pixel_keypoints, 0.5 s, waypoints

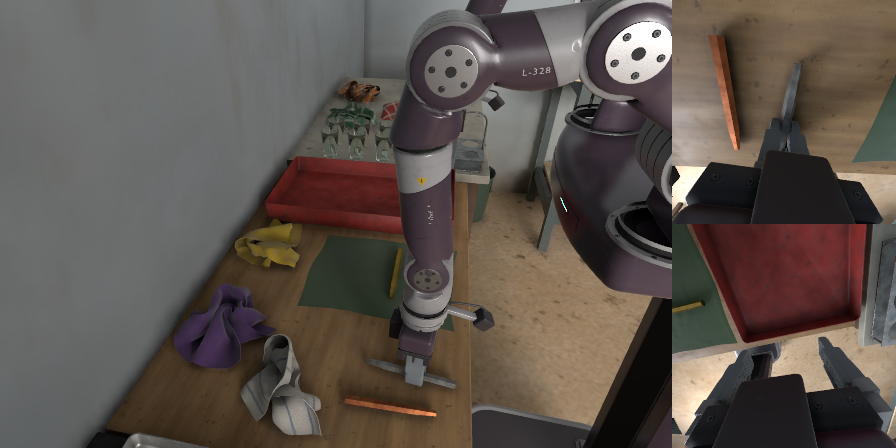R 265 -165 1101, 2 84 55, 26 -53 81, 94. L 130 242 771, 1 84 55, 35 -52 78, 14. Base. Camera 1419, -2 -84 -55

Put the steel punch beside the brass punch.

R617319500610409500613379500 L586627489580700483577714497 B500500500
